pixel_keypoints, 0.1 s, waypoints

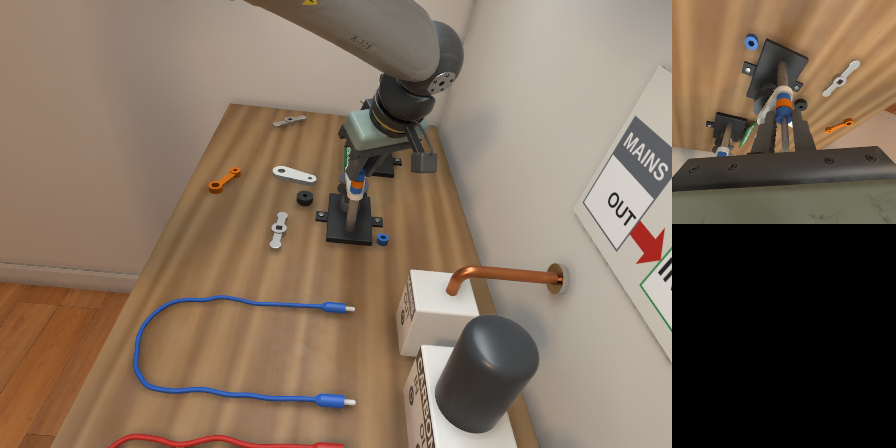R 38 -84 660, -29 44 85, -88 24 -42, 19. Base. Camera 493, 10 -76 -64

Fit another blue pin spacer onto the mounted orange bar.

R553345502537415504510423498 B500500500
